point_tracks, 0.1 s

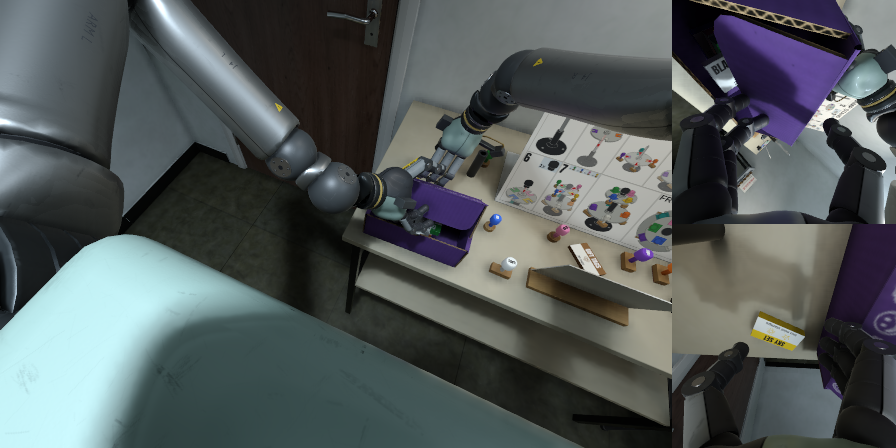R 245 -154 756, -22 35 91, -35 84 -40, 83, tips 0 -51 145, 23 53 146, 0 50 147, -23 50 146. L 179 -55 602, 78 -1 62, 27 -89 -35, 64, tips 0 56 145, 23 -47 149, 0 -25 148, -23 -48 147. Base. Head 25 60. Camera 665, 0 -50 -87
0: (464.0, 130.3, 0.647)
1: (439.1, 145.0, 0.777)
2: (429.8, 177.0, 0.735)
3: (0.000, -0.051, 0.145)
4: (0.023, 0.053, 0.146)
5: (0.000, 0.050, 0.147)
6: (-0.023, 0.050, 0.146)
10: (384.5, 191.7, 0.527)
11: (434.5, 174.9, 0.587)
12: (418.2, 214.5, 0.617)
13: (0.000, 0.056, 0.145)
14: (0.023, -0.047, 0.149)
15: (0.000, -0.025, 0.148)
16: (-0.023, -0.048, 0.147)
base: (0.000, 0.000, 0.000)
head: (0.437, 1.044)

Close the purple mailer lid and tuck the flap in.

0: (464.3, 131.1, 0.646)
1: (439.2, 145.7, 0.777)
2: (429.8, 177.7, 0.735)
4: (0.023, 0.055, 0.146)
10: (385.7, 192.1, 0.528)
11: (435.7, 175.4, 0.587)
12: (420.2, 213.6, 0.617)
14: (0.023, -0.045, 0.147)
15: (0.000, -0.023, 0.147)
